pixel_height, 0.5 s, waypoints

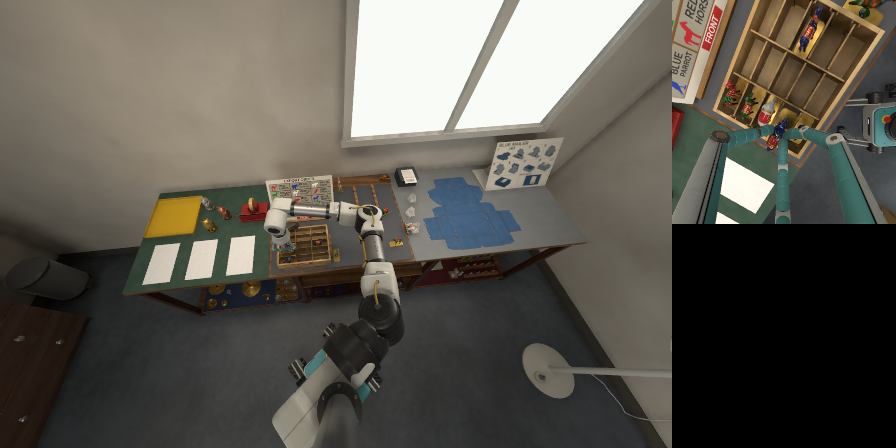R -252 1019 485, -7 99 9, 9 10 -99, 10, tips 0 -22 202, 6 1 199, -6 1 199. Base. Head -44 58. Camera 1141, 0 85 52, 100 0 0

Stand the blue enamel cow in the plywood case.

R286251082500499500490t500509498i498494499m502494498 B500499500 E501500
